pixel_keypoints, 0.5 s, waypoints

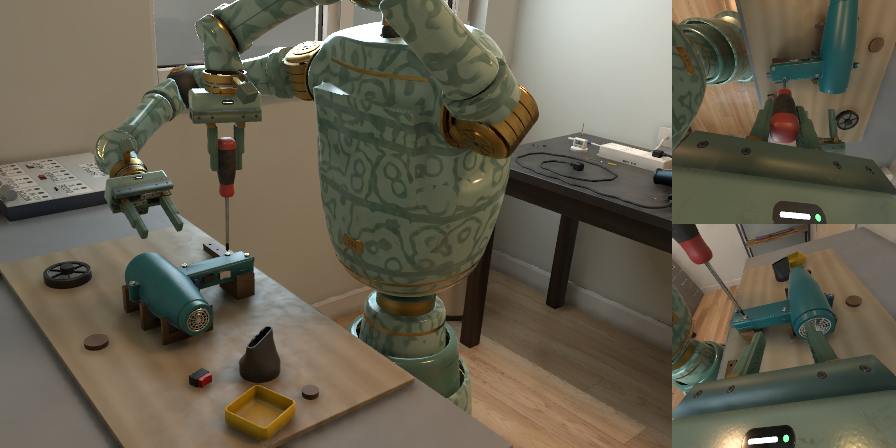R -312 5 1203, 54 68 -50, -78 19 -59, 56. L -184 -103 1137, -4 93 37, -94 8 -32, 29. Base. Camera 586, 4 -93 -37

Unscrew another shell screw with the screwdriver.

R299437500 L389300499386405511393410486 B500500500
